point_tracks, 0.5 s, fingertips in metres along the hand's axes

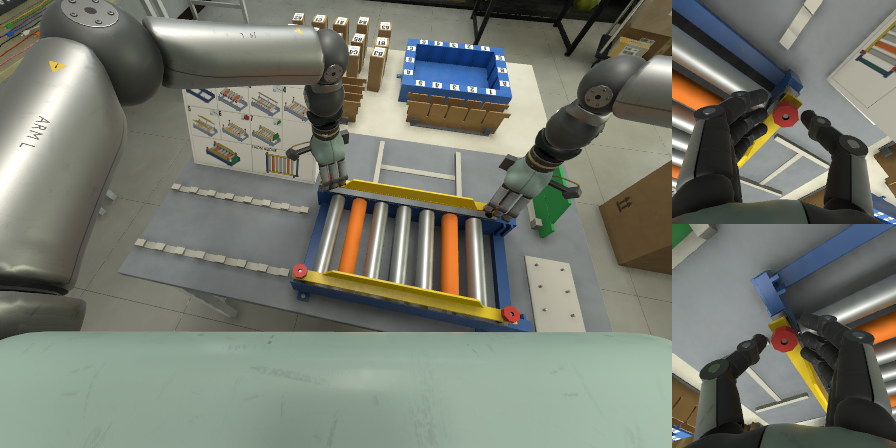R 410 -51 655, 0 50 87, -58 71 -41, 39, tips 0 -29 145, 23 27 146, 0 27 147, -23 27 147. L -21 -128 701, 0 50 87, -37 -81 46, 39, tips 0 29 145, 23 -27 146, 0 -27 146, -23 -27 146. Base. Head 0 60. Camera 677, 0 -50 -87
0: (530.6, 170.1, 0.551)
1: (503.7, 194.8, 0.667)
2: (495.9, 210.8, 0.643)
3 thumb: (0.000, -0.029, 0.145)
4 index: (0.023, 0.027, 0.146)
5 middle: (0.000, 0.027, 0.147)
6 ring: (-0.023, 0.027, 0.147)
10: (325.3, 140.1, 0.597)
11: (323.1, 167.0, 0.715)
12: (330.9, 182.9, 0.687)
13 thumb: (0.000, 0.029, 0.145)
14 index: (0.023, -0.027, 0.146)
15 middle: (0.000, -0.027, 0.146)
16 ring: (-0.023, -0.027, 0.146)
base: (0.000, 0.000, 0.000)
head: (0.002, 1.047)

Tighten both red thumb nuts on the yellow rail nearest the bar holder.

0: (530.4, 169.5, 0.553)
1: (490.6, 193.9, 0.669)
2: (509.2, 210.5, 0.644)
3 thumb: (0.000, -0.030, 0.145)
4 index: (0.023, 0.026, 0.146)
10: (325.9, 140.2, 0.598)
11: (316.4, 174.7, 0.702)
12: (338.4, 175.3, 0.701)
13 thumb: (0.000, 0.030, 0.145)
14 index: (0.023, -0.026, 0.146)
15 middle: (0.000, -0.028, 0.146)
16 ring: (-0.023, -0.026, 0.146)
